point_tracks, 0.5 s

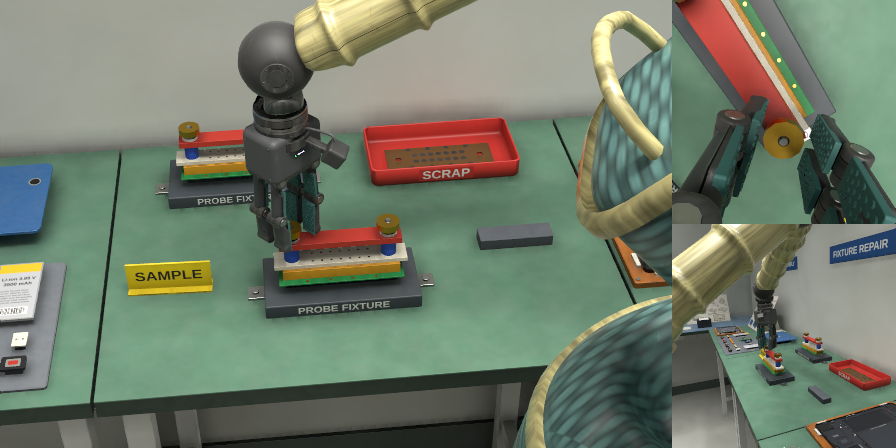R -59 -1 1396, 3 79 61, -69 46 -56, 37. Camera 963, -3 -79 -61
0: (281.6, 141.8, 1.323)
1: (303.6, 211.8, 1.412)
2: (271.0, 232.9, 1.380)

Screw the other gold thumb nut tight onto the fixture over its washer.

0: (282.1, 142.3, 1.322)
1: (281.3, 209.8, 1.417)
2: (295.2, 235.8, 1.374)
